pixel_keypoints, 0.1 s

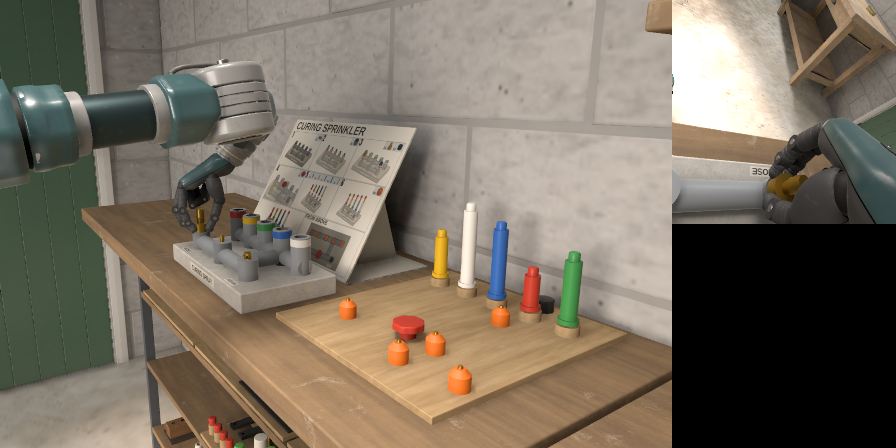R -256 1 1053, 0 97 22, -100 2 -9, 17, tips 19 31 123, 25 60 125, 7 67 126, -10 43 56, -22 42 51. Base. Camera 322, 0 -97 -23

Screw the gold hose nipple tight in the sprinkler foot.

R362405502371498503359499504t500504499i499499500m500496499r500500500l501500500 B500500500
